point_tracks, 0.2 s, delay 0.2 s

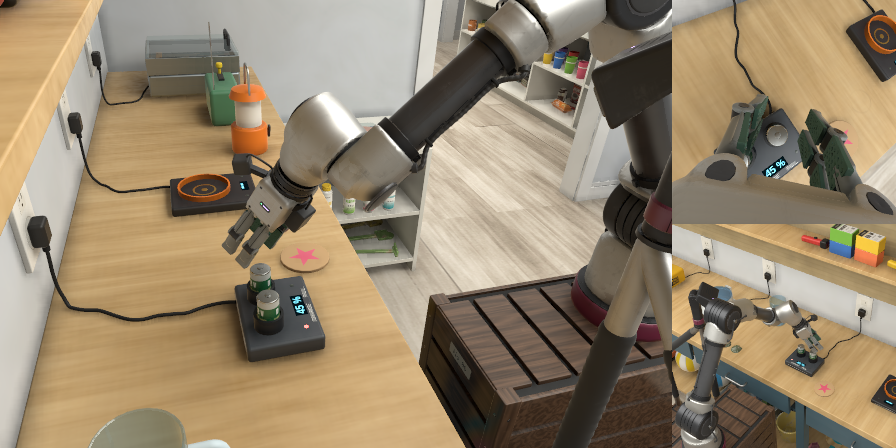R -130 26 827, -47 57 68, 53 -43 73, 52. Camera 596, 4 -85 -52
0: (282.7, 193.3, 0.746)
1: (235.9, 250.7, 0.800)
2: (265.8, 229.5, 0.853)

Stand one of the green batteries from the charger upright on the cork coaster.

0: (282.5, 195.1, 0.748)
1: (235.6, 252.2, 0.802)
2: (265.4, 231.0, 0.855)
